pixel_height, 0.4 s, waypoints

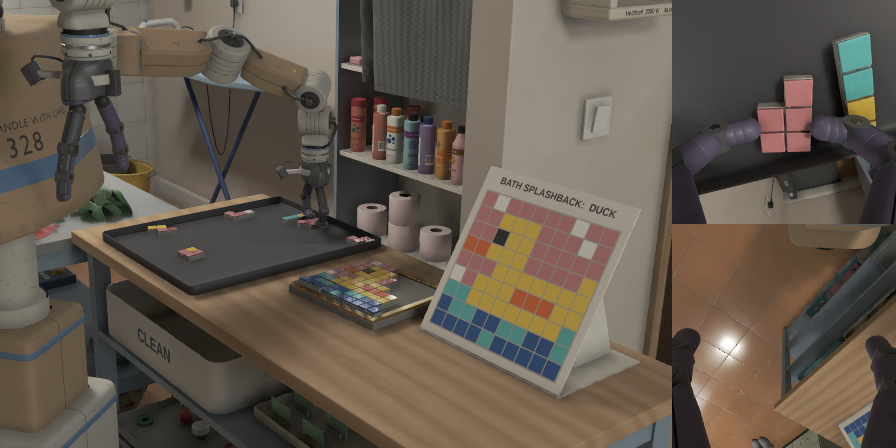R -300 330 1180, 0 100 0, 27 0 96, 126, tips 0 -74 146, 0 74 147. L -39 677 2034, 0 100 0, -36 0 93, 34, tips 0 26 130, 0 -24 131. Base. Camera 688, 0 32 95, 100 -1 0

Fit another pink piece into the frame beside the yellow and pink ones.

R094173358500500500500i500500500 L313218023500502500484t500495498i500506498 B500500500
